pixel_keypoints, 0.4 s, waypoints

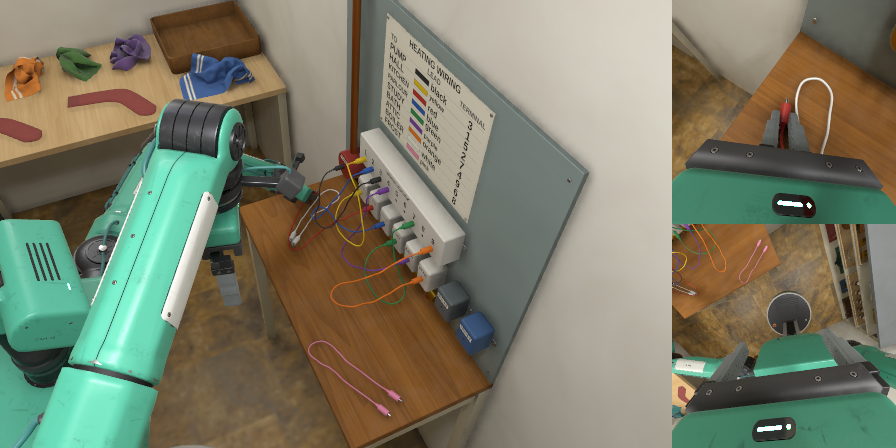R -140 48 734, 0 67 74, 16 73 -66, 110. L -86 -95 1827, 42 18 89, 74 49 -45, 14. Base. Camera 2110, -1 -67 -74

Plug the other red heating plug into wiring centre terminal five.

R380456502 L441438472463455474459451471 B500500500
